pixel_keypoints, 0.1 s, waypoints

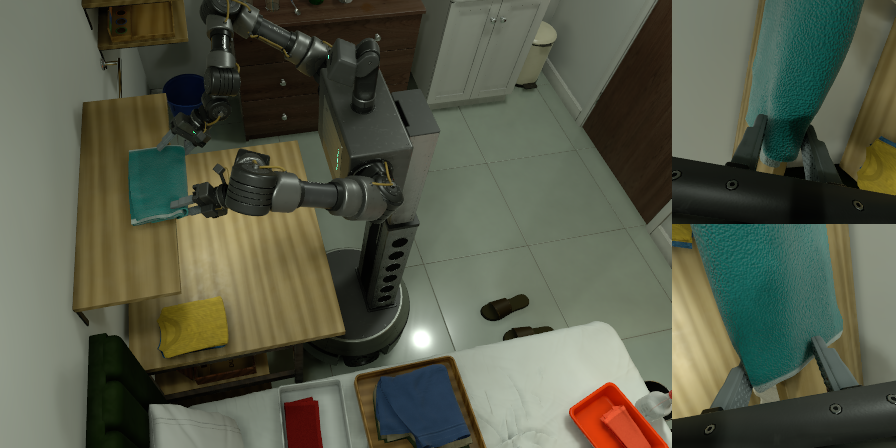R -496 -218 1599, -73 60 31, -58 -32 -75, 58. L -434 -42 1486, -94 23 24, 33 45 83, 36. Base. Camera 2429, 5 -56 -82

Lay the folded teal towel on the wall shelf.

R361351500344397498325383502 L382460502349482497339470502 B500500500
